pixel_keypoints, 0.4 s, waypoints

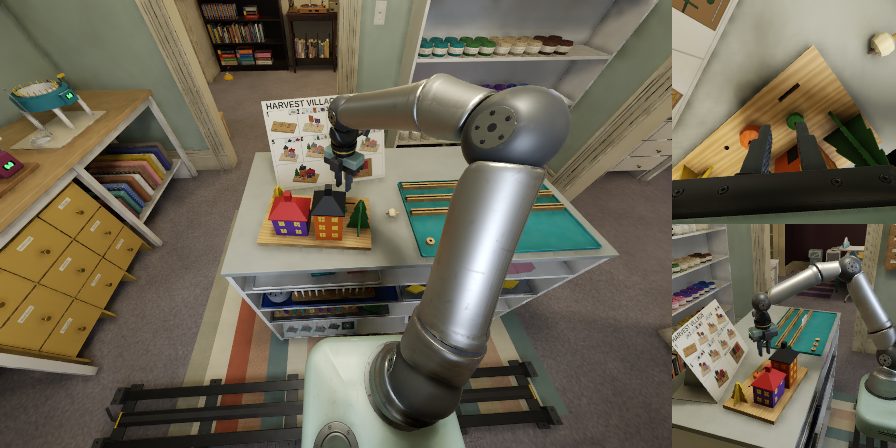R 24 -123 705, 2 63 78, 78 47 -40, 26. Base. Head -2 51. Camera 590, 0 -62 -78

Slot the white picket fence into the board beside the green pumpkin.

R559392502547436504557447498
